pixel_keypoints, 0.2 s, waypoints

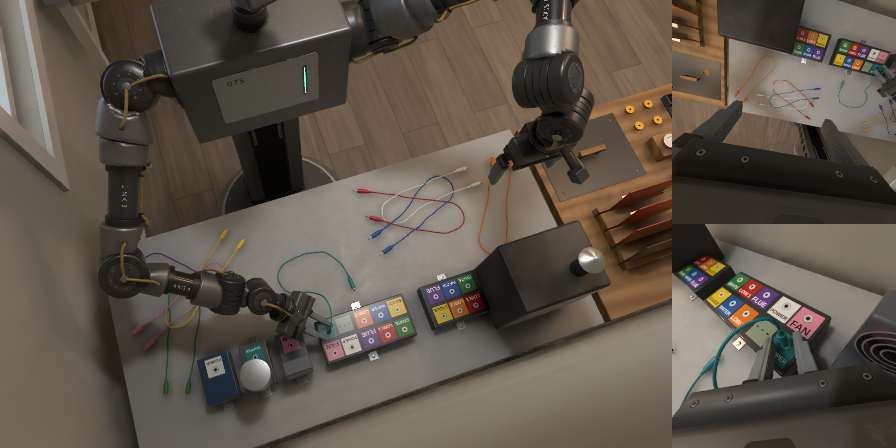R -28 270 1415, 75 48 46, -37 88 -31, 26. L 363 -107 1087, -2 33 94, -95 29 -12, 110. Base. Camera 1489, 2 -33 -94

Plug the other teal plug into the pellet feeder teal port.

R443622490484638490478664490 L706374500 B500500500
